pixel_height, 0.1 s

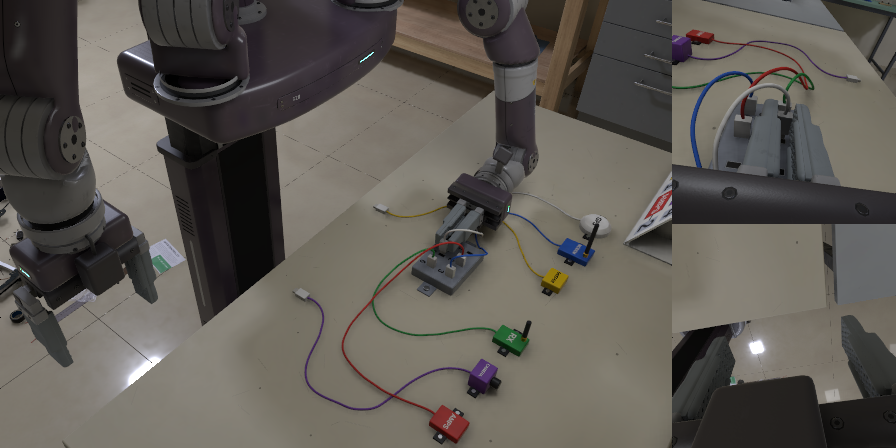R -238 490 405, 0 100 0, -63 0 -78, 94. L 181 666 715, -62 17 -77, -78 -1 63, 13. Base. Camera 717, 0 66 75, 100 0 0

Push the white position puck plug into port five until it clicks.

R103317226 L446239046500500500487 B500500500
